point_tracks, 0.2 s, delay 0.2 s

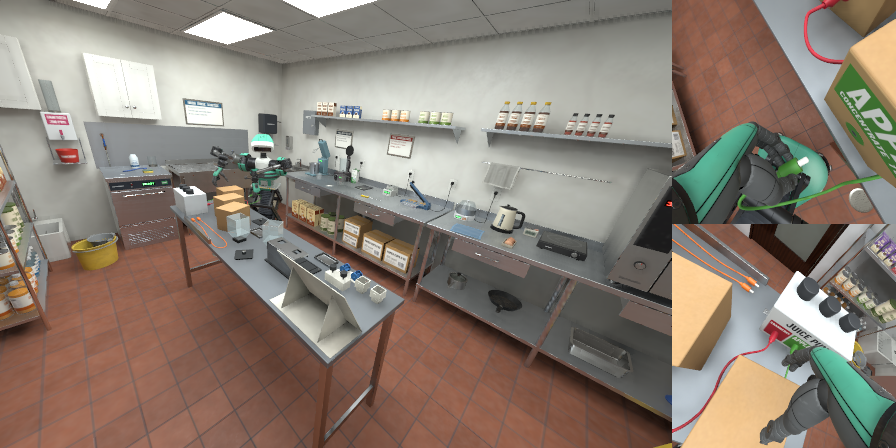R -1020 -367 2186, 17 81 56, -74 49 -47, 91, tips 15 -6 125, 24 100 126, 6 99 125, -10 40 66, -21 39 60. L -839 -284 2428, -57 58 58, -57 -79 22, 16, tips 16 -30 124, 23 -60 125, 5 -60 125, -11 -43 56, -22 -42 51. Base. Camera 1679, 9 -92 -38
0: (214.8, 169.4, 2.118)
1: (226.7, 179.4, 2.212)
2: (214.8, 184.5, 2.160)
3: (0.015, -0.006, 0.125)
4: (0.024, 0.100, 0.126)
5: (0.006, 0.099, 0.125)
6: (-0.010, 0.040, 0.066)
7: (-0.021, 0.039, 0.060)
10: (255.1, 186.4, 2.358)
11: (249.6, 193.0, 2.432)
12: (251.4, 195.8, 2.425)
13: (0.016, -0.030, 0.124)
14: (0.023, -0.060, 0.125)
15: (0.005, -0.060, 0.125)
16: (-0.011, -0.043, 0.056)
17: (-0.022, -0.042, 0.051)
base: (0.000, 0.000, 0.000)

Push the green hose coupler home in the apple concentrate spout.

0: (216.5, 169.8, 2.118)
1: (227.8, 179.6, 2.218)
2: (216.5, 184.8, 2.159)
3: (0.015, -0.005, 0.125)
4: (0.024, 0.099, 0.126)
7: (-0.021, 0.039, 0.059)
10: (255.1, 186.4, 2.358)
11: (250.0, 193.6, 2.431)
12: (251.0, 195.2, 2.426)
13: (0.019, -0.057, 0.113)
14: (0.022, -0.046, 0.120)
15: (0.005, -0.047, 0.119)
